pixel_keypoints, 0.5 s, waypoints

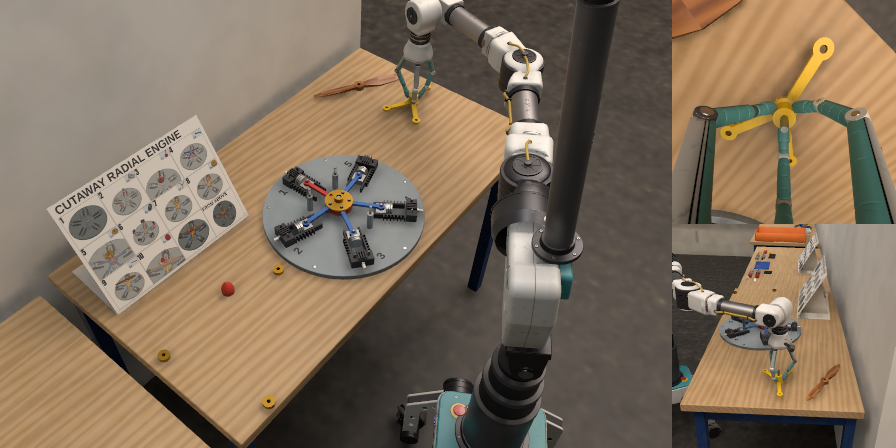R 236 -389 2064, 0 65 76, 83 42 -36, 23, tips 0 -17 199, 15 9 200, -16 9 199. Base. Camera 1346, -1 -65 -76

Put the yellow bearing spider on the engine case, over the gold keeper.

R572243443566292445572300446t500516494i479487491m522488491
